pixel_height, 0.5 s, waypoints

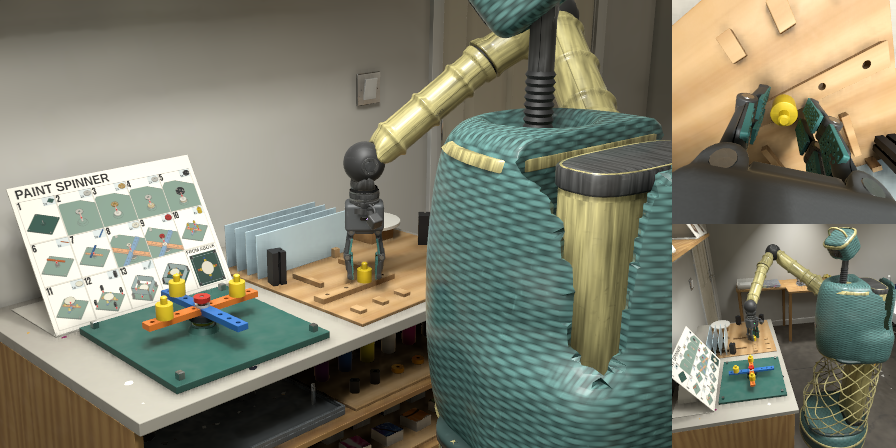R 55 682 1905, 0 100 -1, -100 0 1, 46. Base. Camera 731, 0 29 96, 100 1 0

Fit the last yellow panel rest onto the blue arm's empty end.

R363268046500500500477 B500500500
